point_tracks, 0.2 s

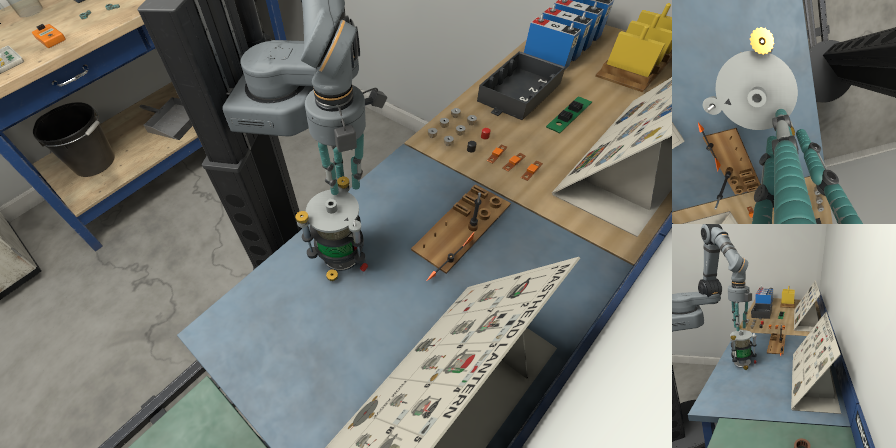R 15 -87 891, 9 61 79, -96 -16 23, 35. Base. Camera 1667, -12 -61 -78
0: (337.3, 134.3, 0.796)
1: (355.7, 181.8, 0.885)
2: (329.2, 178.1, 0.897)
base: (0.000, 0.000, 0.000)

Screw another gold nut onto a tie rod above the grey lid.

0: (335.7, 133.6, 0.798)
1: (355.4, 177.0, 0.892)
2: (328.6, 182.6, 0.891)
